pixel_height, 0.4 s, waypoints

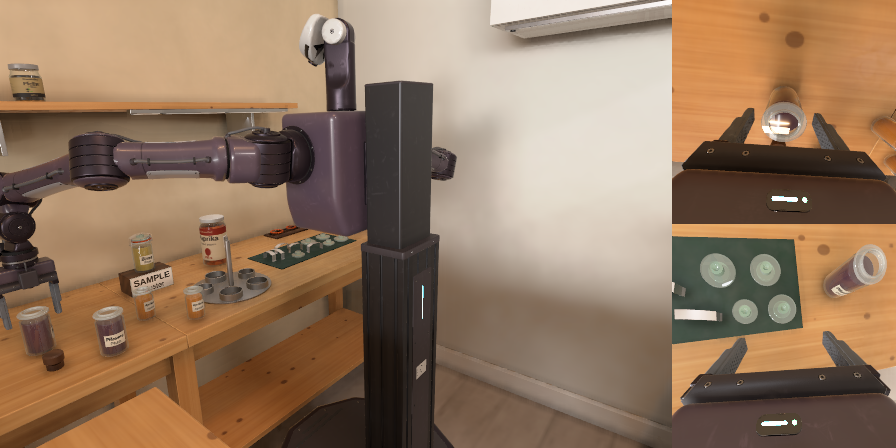R 37 394 1568, -11 91 39, 66 -22 72, 110. L -693 407 847, 0 100 0, 65 0 76, 84. Base. Camera 494, -1 25 97, 100 3 0

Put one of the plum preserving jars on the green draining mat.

R348220100500500500500 L032314087500500500467 B500500500
